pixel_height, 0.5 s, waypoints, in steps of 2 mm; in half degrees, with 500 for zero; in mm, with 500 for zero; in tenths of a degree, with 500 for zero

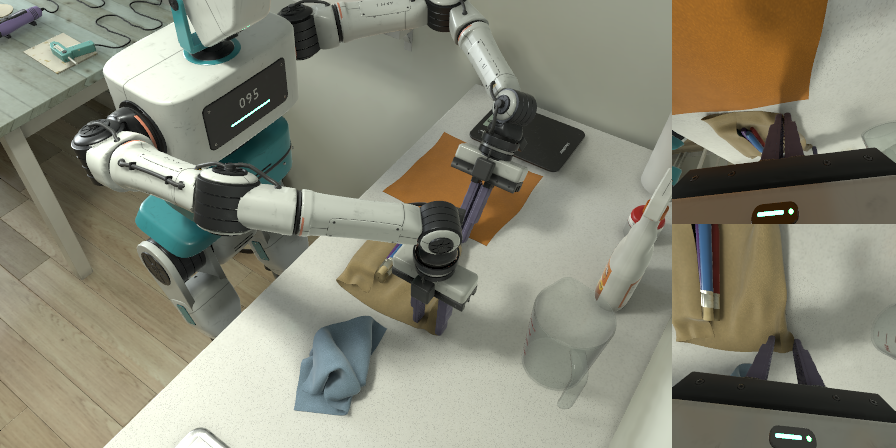R 141 911 603, 5 100 5, 80 0 -60, 34. L 220 902 794, -33 83 -44, 80 0 -60, 4. Base. Camera 1837, -2 74 68, 100 3 0

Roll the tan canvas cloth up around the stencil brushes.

R429321460499501501500 L460233467500500500499 B500500500
